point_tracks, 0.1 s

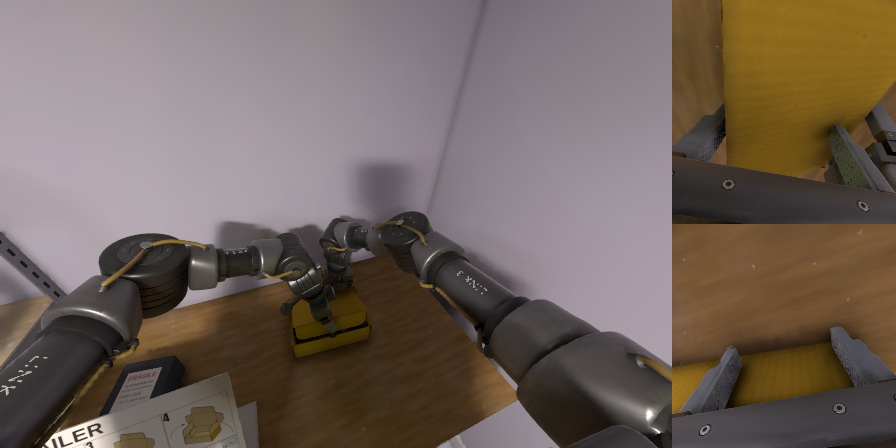R -7 259 815, -7 83 55, 96 -9 26, 90. L -23 266 678, 27 68 68, -26 -62 74, 94. Base. Camera 1547, 0 -82 -57
0: (335.3, 270.7, 0.749)
1: (318.2, 297.0, 0.800)
2: (347.3, 291.8, 0.829)
10: (314.4, 292.0, 0.596)
11: (323.3, 294.8, 0.720)
12: (332.4, 329.2, 0.636)
base: (0.000, 0.000, 0.000)

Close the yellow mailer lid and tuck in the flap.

0: (335.3, 270.6, 0.749)
1: (318.1, 296.9, 0.801)
2: (347.3, 291.6, 0.829)
10: (314.5, 293.3, 0.597)
11: (324.0, 297.6, 0.717)
12: (333.1, 331.3, 0.631)
